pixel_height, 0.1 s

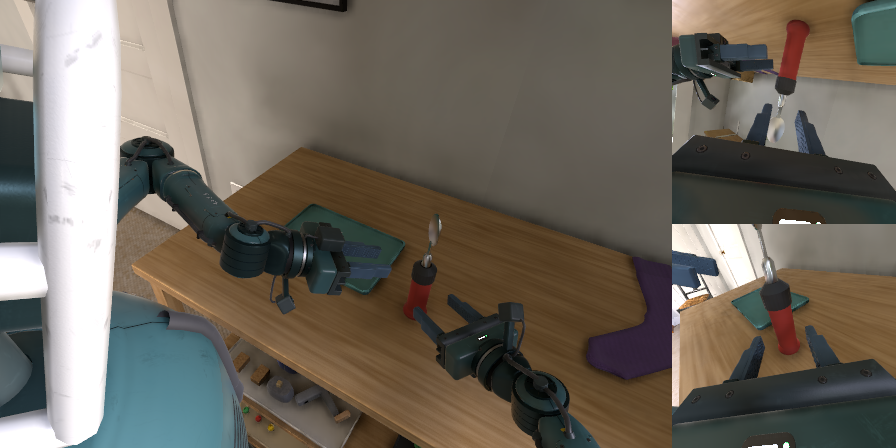R 182 526 417, -38 25 89, 92 -2 40, 58. L 75 439 440, 91 33 25, -27 1 96, 34. Base. Camera 593, 2 64 77, 100 -2 0

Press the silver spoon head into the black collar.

R447317077500500500500 L370261156500500500500 B500500500
